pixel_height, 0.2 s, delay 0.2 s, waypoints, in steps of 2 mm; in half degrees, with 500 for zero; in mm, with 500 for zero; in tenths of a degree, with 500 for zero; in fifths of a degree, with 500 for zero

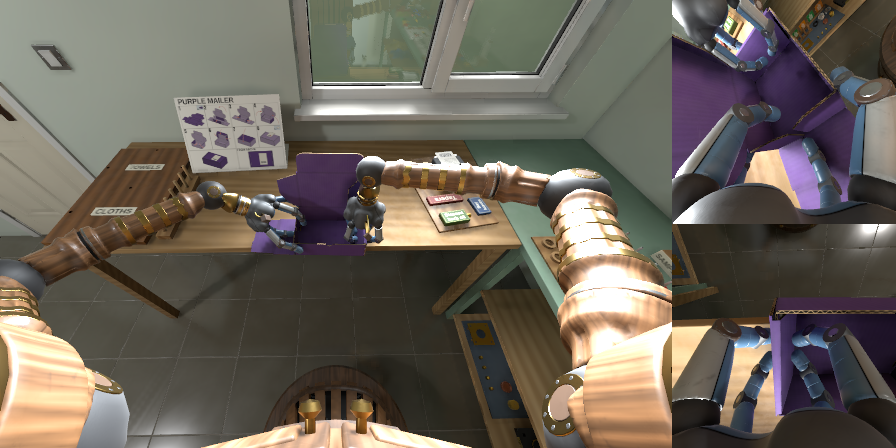R 88 710 505, -2 100 0, -70 -2 72, 34, tips 0 -28 175, 25 4 175, 4 25 175, -26 -2 175. L -127 676 521, 81 59 7, 5 5 -100, 160, tips 0 94 181, 20 0 179, 1 -85 179, -60 -2 181. Base. Head 0 52. Camera 1562, 0 79 61, 100 0 0

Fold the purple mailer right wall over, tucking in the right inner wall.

R360236420499501488466t500511495i479496489m496479489r518502490 L298226440500501498485t500499500i500500500m498510501r483500500 B500500500 E499500
